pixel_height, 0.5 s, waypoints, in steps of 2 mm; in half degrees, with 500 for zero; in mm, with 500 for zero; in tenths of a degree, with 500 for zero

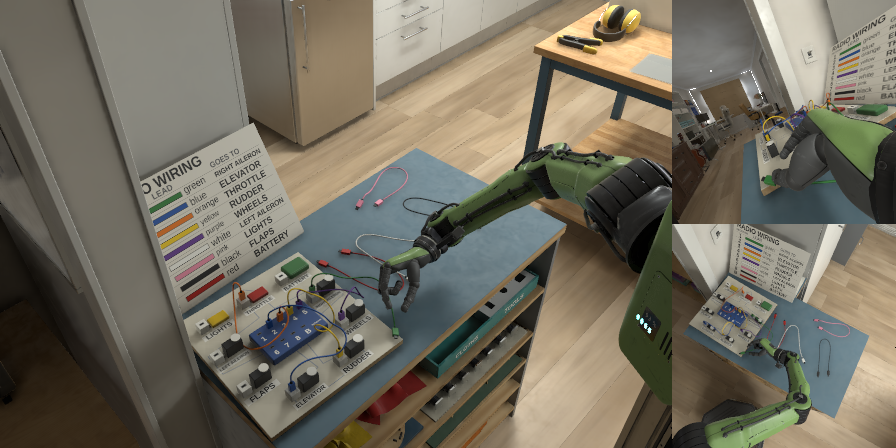R 85 1002 884, -14 47 -87, -97 -26 1, 8, tips 15 30 124, 15 63 125, 7 44 74, -10 40 66. Base. Camera 1941, -3 66 75, 100 4 0

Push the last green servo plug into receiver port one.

R395307464500500500501t500500500i500500500m500500500r500500500 B500500500
